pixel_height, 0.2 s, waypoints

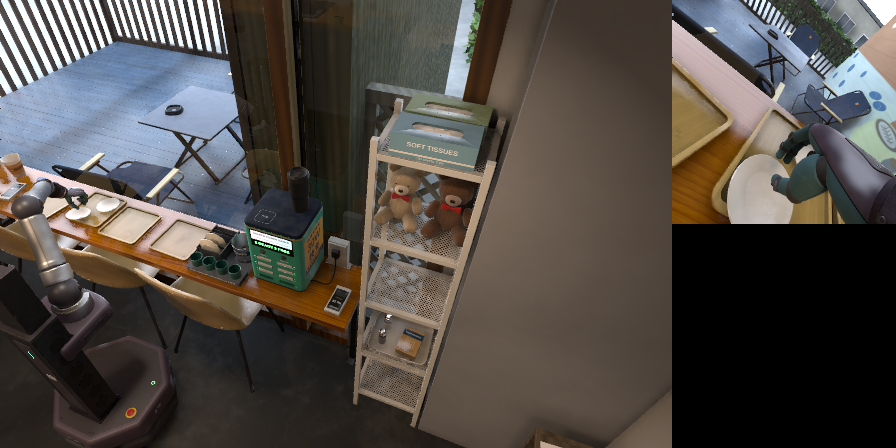R -1282 1419 1652, 1 100 2, 37 -2 93, 22, tips 15 29 124, 24 65 125, 7 66 125, -10 40 66, -22 39 60. Base. Camera 1474, 0 68 73, 100 0 0

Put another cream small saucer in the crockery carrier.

R073208058529500489499t500500500i500499500r500500500l501500499
